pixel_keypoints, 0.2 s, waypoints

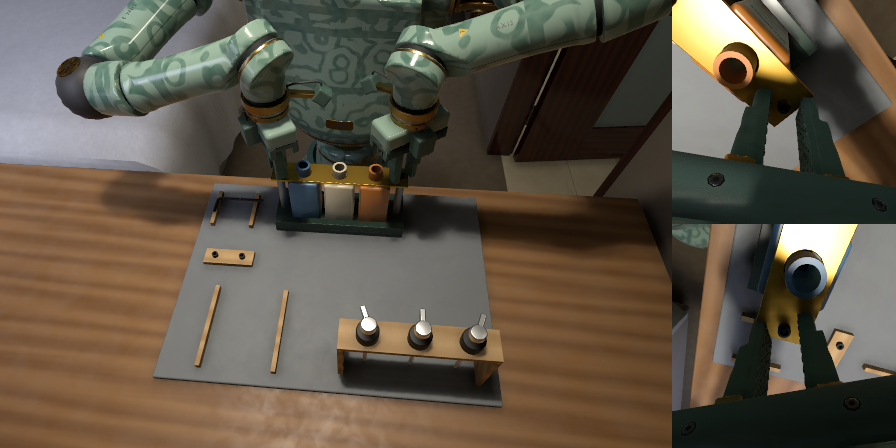R -100 -99 740, 1 59 81, 44 72 -53, 22. L 112 -87 727, 1 58 81, 88 -40 27, 22. Base. Camera 695, -1 -58 -82

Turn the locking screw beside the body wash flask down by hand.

R433329499439406491444418507 L574337500570418496560423504
